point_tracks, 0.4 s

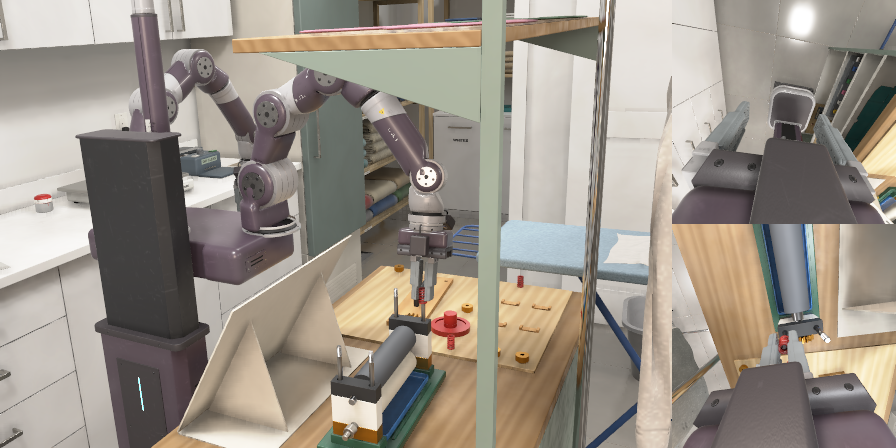R 166 132 1290, -4 99 10, -90 -8 42, 15. L -239 -44 1996, 4 96 28, 88 10 -47, 94. Base. Camera 693, -5 -96 -28
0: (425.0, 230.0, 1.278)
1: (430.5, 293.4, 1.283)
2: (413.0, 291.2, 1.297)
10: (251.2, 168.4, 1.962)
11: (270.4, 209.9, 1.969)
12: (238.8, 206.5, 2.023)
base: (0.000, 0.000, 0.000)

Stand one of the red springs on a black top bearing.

0: (425.1, 232.6, 1.279)
1: (426.8, 295.5, 1.287)
2: (416.8, 294.2, 1.296)
10: (251.1, 168.4, 1.962)
11: (270.3, 209.9, 1.969)
12: (238.8, 206.5, 2.023)
